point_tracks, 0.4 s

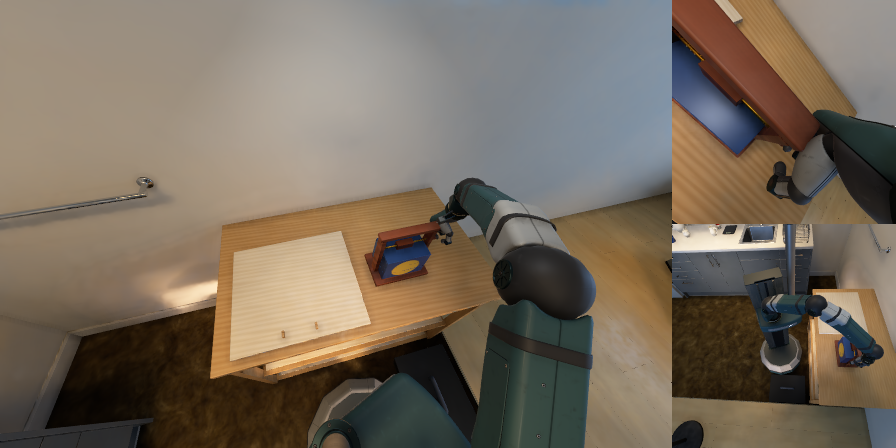R 367 62 788, 20 89 40, -21 -36 91, 10, tips 17 29 107, 17 65 108, 7 43 74. Base. Head 58 52. Camera 815, 0 -61 -79
0: (438.8, 209.2, 0.740)
1: (442.2, 242.4, 0.774)
2: (436.9, 238.8, 0.801)
3: (0.017, 0.029, 0.107)
4: (0.017, 0.065, 0.108)
5: (0.007, 0.043, 0.074)
base: (0.000, 0.000, 0.000)
head: (1.012, 0.909)

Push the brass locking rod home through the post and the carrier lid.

0: (438.2, 209.4, 0.739)
1: (441.6, 242.6, 0.774)
2: (436.3, 238.9, 0.801)
4: (0.018, 0.065, 0.108)
5: (0.006, 0.044, 0.074)
base: (0.000, 0.000, -0.001)
head: (1.009, 0.909)
